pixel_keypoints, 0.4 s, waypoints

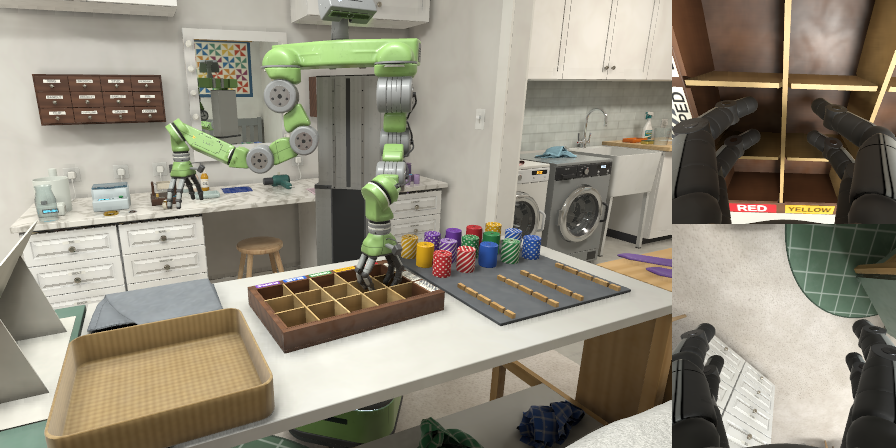R -558 -86 1668, 1 96 27, -27 27 -93, 126, tips 18 -74 147, 18 74 147, -18 74 147, -18 -74 147. L 118 164 1217, 2 96 27, -89 14 -43, 50, tips 19 33 146, 18 -33 147, -18 -33 147, -18 33 147. Base. Camera 535, -1 -96 -27

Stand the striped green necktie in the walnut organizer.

R347416500361458500339471500t500500500i500500500m500500500r500500500 L543511493531578492555571495t500500500i500499500m500499500r500500500 B500500500
